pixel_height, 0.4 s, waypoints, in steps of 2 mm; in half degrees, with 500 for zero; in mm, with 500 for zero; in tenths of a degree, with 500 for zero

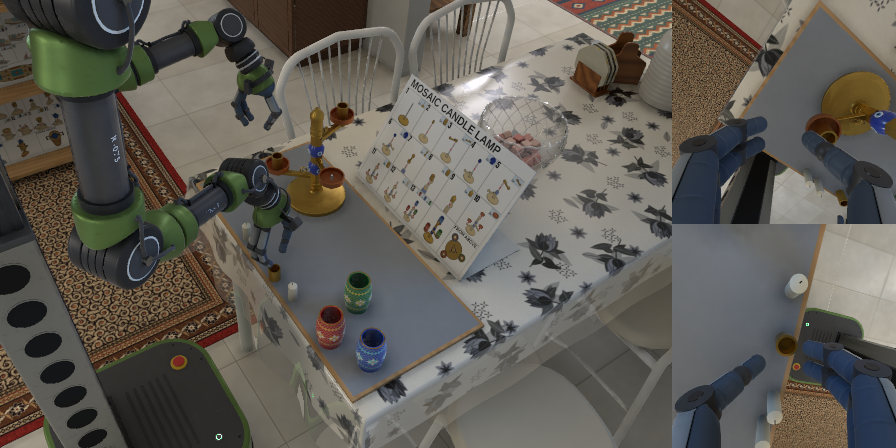R -99 1046 916, 2 98 -19, -62 -14 -77, 37, tips 0 -27 145, 12 27 146, -12 26 147. L -156 938 1239, -2 100 0, 90 2 -43, 35, tips 0 27 145, 12 -25 147, -12 -26 147. Base. Camera 1892, 2 72 69, 100 -3 0

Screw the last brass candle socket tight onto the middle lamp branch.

R273252423500500500499t500500500i500501500m500500500 L255131460500447498501t500501500i500500500m500500500
